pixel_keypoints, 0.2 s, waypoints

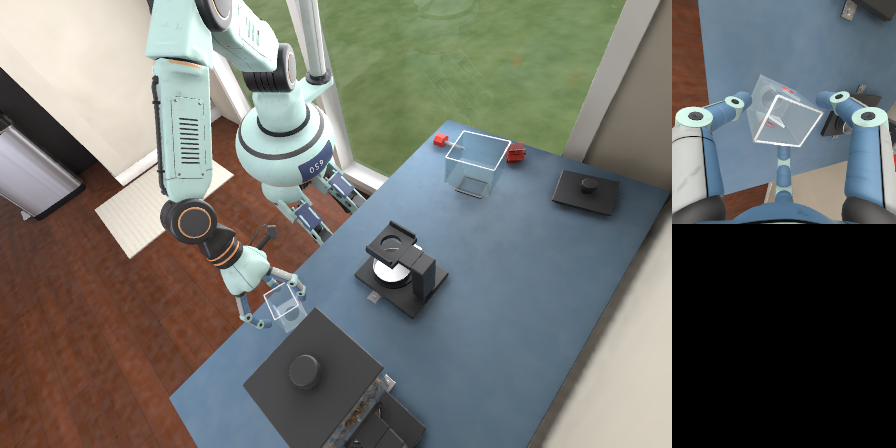R -114 158 680, 51 66 55, 35 43 -83, 81, tips 0 -49 147, 42 24 147, -42 24 147. Base. Camera 686, -22 -59 -78

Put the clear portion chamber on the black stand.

R408564508441596501451636513t500505500i496498500m504498500 B500500500
